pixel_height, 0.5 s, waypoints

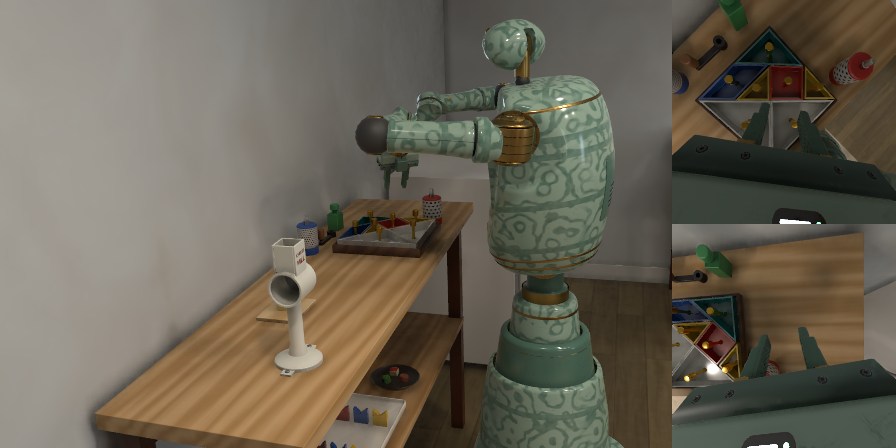R 185 538 2355, -41 91 8, 21 0 98, 40. L 136 531 2095, -8 91 40, 98 -1 21, 40. Base. Camera 709, -2 29 96, 100 7 0

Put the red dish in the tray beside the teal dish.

R403165171 L395182182499497500500 B500500500
